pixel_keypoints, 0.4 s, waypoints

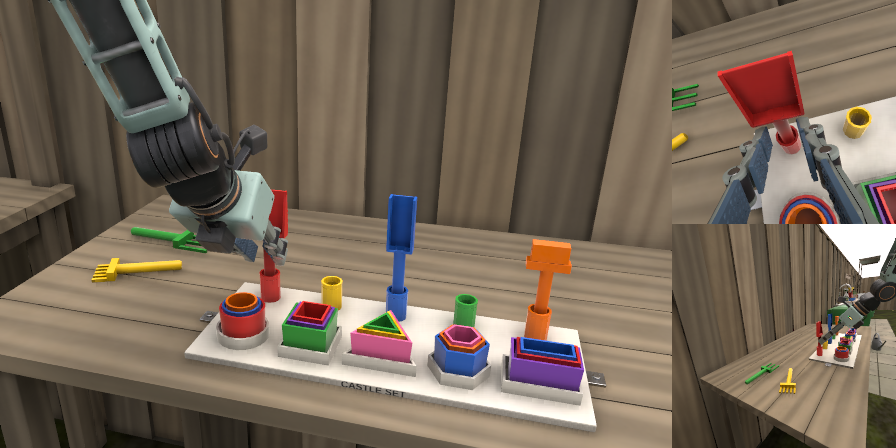R -100 36 800, 18 39 90, 96 11 -24, 32. Base. Camera 1202, 1 -92 -39

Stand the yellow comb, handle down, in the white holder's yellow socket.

R377410440392484445435479443 B500500500
